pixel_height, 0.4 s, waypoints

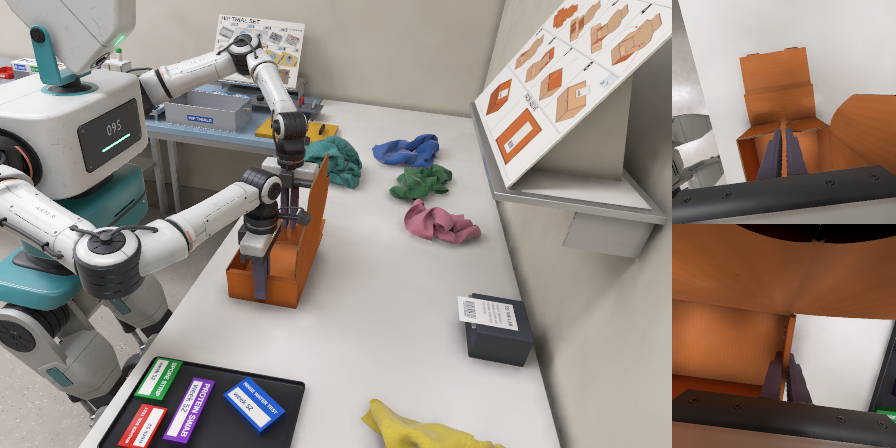R -111 661 766, 0 100 0, -17 0 -99, 9. L -72 619 987, 0 100 0, 99 0 -17, 8. Base. Camera 695, 4 53 85, 100 -8 0

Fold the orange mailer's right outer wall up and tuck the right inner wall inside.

R261295019500500500498 L274212114479489498492 B500500500
